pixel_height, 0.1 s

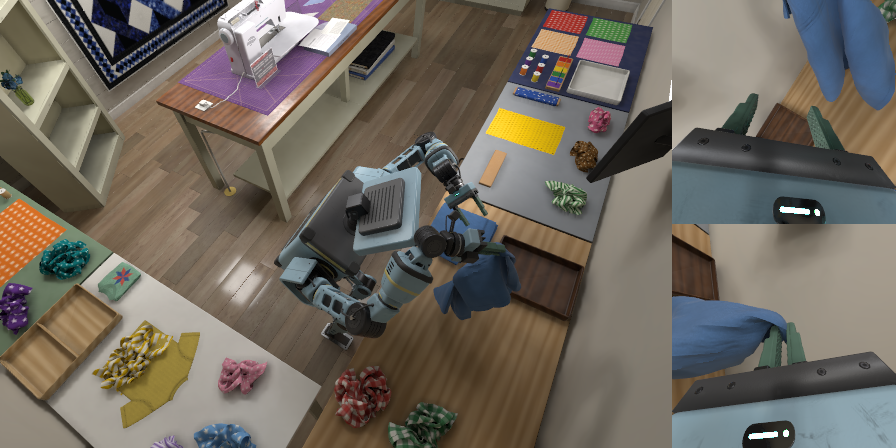R 382 945 536, 95 30 1, 30 -95 -6, 9. L 424 1175 806, 47 39 -80, -65 76 -1, 69. Base. Camera 1576, -6 82 56, 100 8 0

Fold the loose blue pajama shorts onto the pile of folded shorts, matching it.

R496248630499491498497 L475218394494503508500 B500500500
